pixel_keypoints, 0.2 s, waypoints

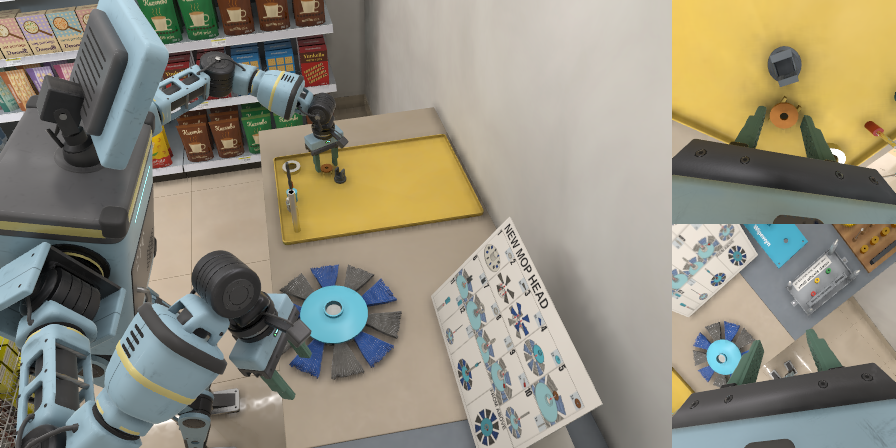R -63 224 780, 37 71 59, -31 70 -64, 60. L -30 -187 1618, 5 69 73, -87 39 -31, 50. Base. Camera 1073, -5 -69 -73

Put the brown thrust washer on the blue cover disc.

R422648500 L487365501483415503496407499 B500500500
